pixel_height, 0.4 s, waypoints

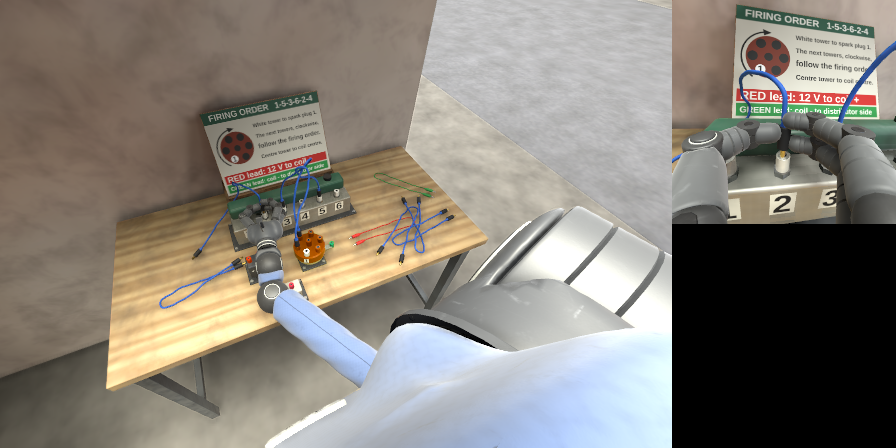R -259 748 720, -25 2 97, 97 -1 25, 4, tips 0 -15 157, 15 7 160, -15 16 160. Base. Head -38 50. Camera 900, 0 77 64, 100 0 0

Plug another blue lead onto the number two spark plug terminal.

R261204145500500500496t500515491i500486491m500485493 B500500500
